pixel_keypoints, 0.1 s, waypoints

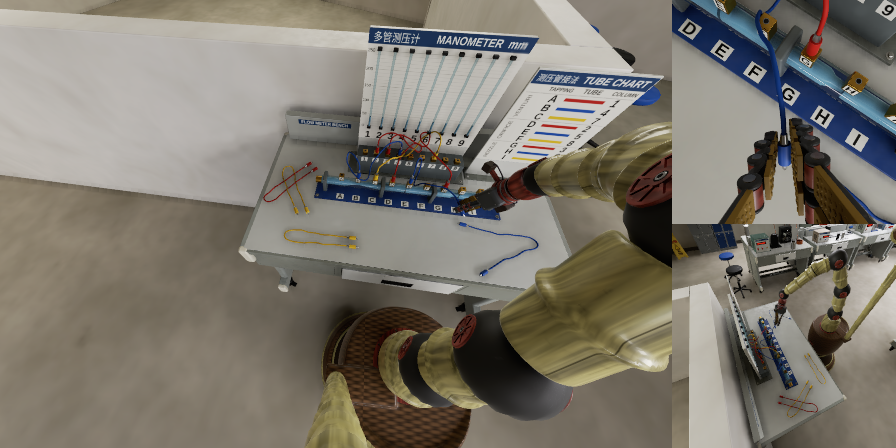R 430 -56 764, -12 17 98, 89 -43 19, 12. Base. Camera 755, 0 -50 -87

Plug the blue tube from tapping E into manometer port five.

R654438458620446467625442463 B501500500
